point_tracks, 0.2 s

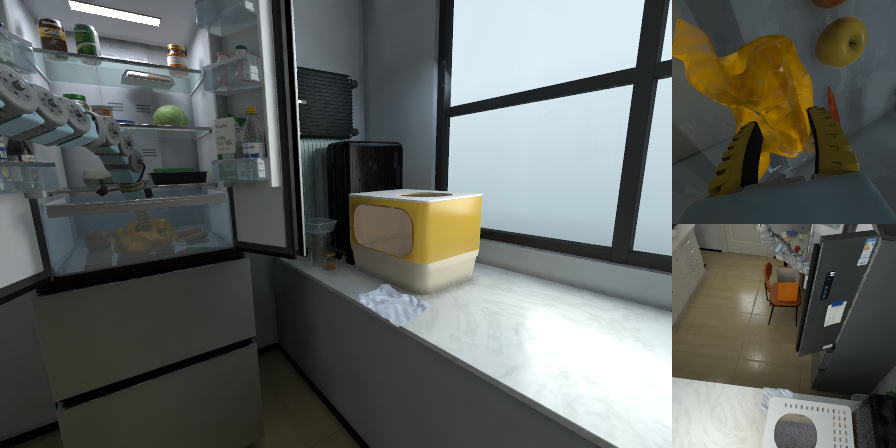R -646 -4 1029, -6 83 56, -55 -49 67, 60. Base. Camera 1191, -3 -98 -18
0: (133.3, 190.4, 0.963)
1: (145.9, 227.8, 1.002)
2: (142.8, 216.2, 1.057)
base: (0.000, 0.000, 0.000)

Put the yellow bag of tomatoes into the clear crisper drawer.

0: (133.5, 190.4, 0.963)
1: (146.2, 228.6, 0.999)
2: (142.8, 215.6, 1.060)
